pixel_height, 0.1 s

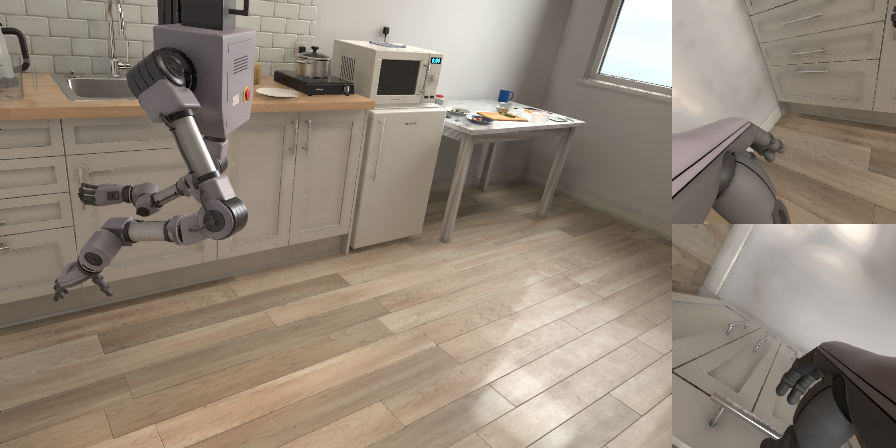R -826 772 1688, -84 8 53, -53 0 -85, 45, tips 15 16 124, 23 76 126, 5 76 125, -13 77 122, -34 77 109. L -591 807 1137, 7 95 31, 99 -4 -13, 96, tips 15 12 123, 26 -105 124, 5 -106 125, -16 -106 122, -40 -102 103. Base. Camera 1199, 5 42 91, 99 -11 0

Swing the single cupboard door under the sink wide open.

R085192425499501498493t500504500i500497499m500500500r500499500l500500500 L087289392 B500500500
